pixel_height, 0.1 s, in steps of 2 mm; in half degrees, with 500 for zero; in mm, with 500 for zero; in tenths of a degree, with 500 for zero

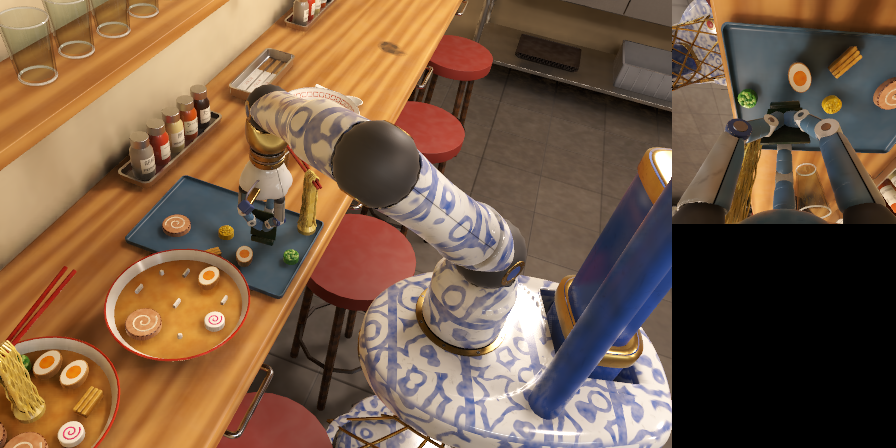R -51 762 786, -1 100 1, -68 -1 73, 0, tips 0 -7 146, 7 3 146, -8 6 147. Base. Camera 1721, 8 69 72, 99 -11 0

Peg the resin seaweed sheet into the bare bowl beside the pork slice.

R239219498501464500500t500510494i487494492m516490489 B500500500
